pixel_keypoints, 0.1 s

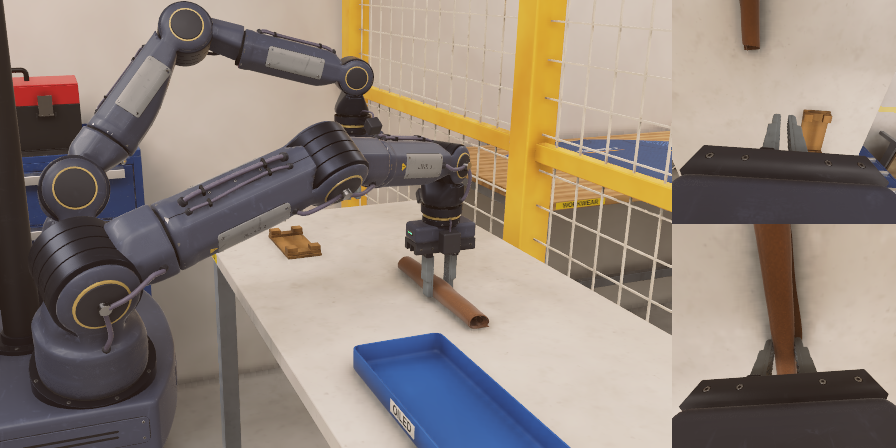R 177 111 1362, 0 95 30, 94 -10 31, 28. L 31 -61 1517, 0 95 30, -95 10 -31, 9. Base. Camera 531, 0 -95 -30

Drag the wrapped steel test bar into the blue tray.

R603490498595590501605588494 L515360500506452500523451501 B500500500
